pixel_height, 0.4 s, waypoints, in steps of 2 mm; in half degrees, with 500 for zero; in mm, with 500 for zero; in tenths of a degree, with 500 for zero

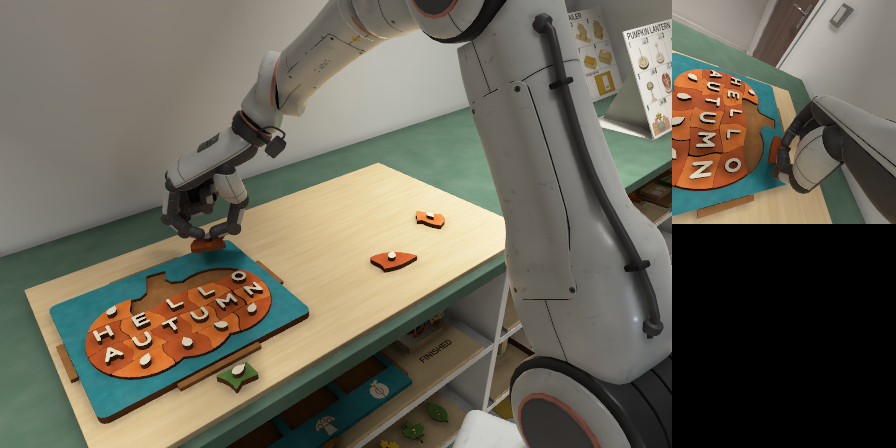R -230 441 719, -7 100 1, -99 -7 -10, 0, tips 24 51 155, 26 79 157, 9 64 89, -14 60 80, -31 59 73. Base. Camera 1313, -1 50 86, 100 3 0

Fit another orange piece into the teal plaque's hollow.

R149274431498446501500t501506497i501494497m500500500r500500500l501499501 B500500500
